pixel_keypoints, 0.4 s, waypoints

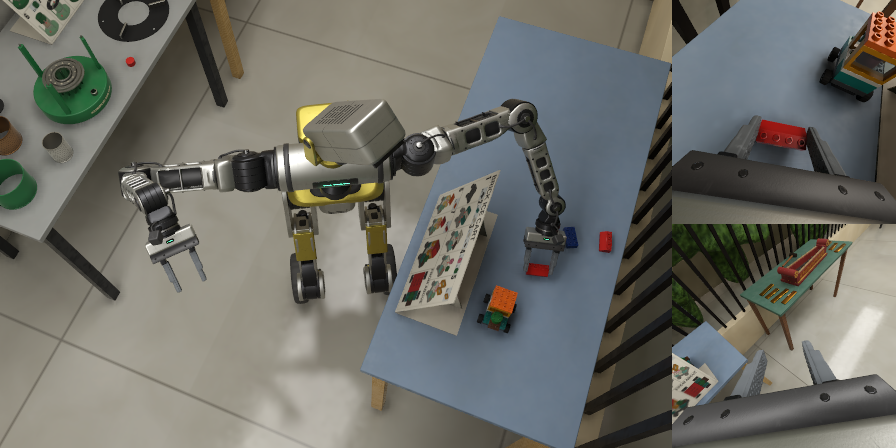R -336 132 1525, 38 91 19, -90 41 -14, 50. L 605 133 1977, -7 92 39, -99 -12 10, 62. Base. Camera 1914, -4 -42 -91

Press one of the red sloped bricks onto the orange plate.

R332514500 L706508467684561468709567467 B500500500
